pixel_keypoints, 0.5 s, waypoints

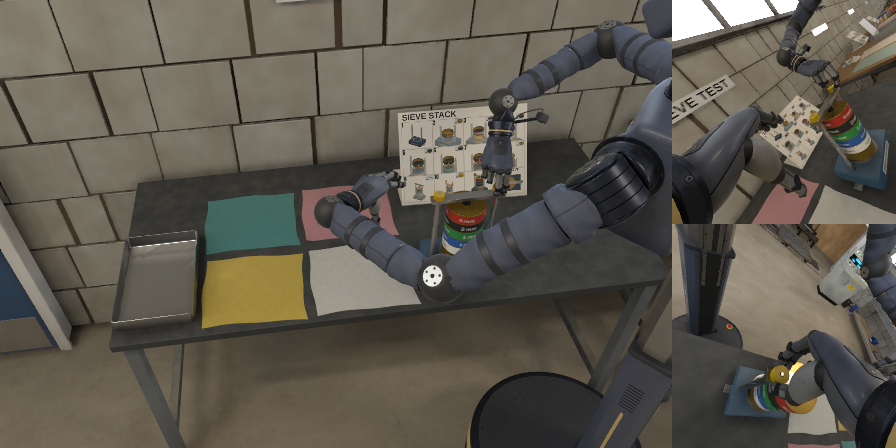R 433 -97 1585, 3 73 69, -16 68 -71, 21, tips 14 24 124, 24 59 125, 6 61 125, -10 42 56, -22 41 51. L 132 -53 1495, 41 29 87, -52 85 -4, 96, tips 15 12 123, 21 -106 124, 4 -106 125, -13 -107 122, -28 -104 102. Base. Camera 1324, -3 -72 -69

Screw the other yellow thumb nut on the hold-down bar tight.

R667390501662440496658447505t503521494i498488495m499492497r500500500l500499500 L534443500539496500563438500i500500500m500500500 B500500499
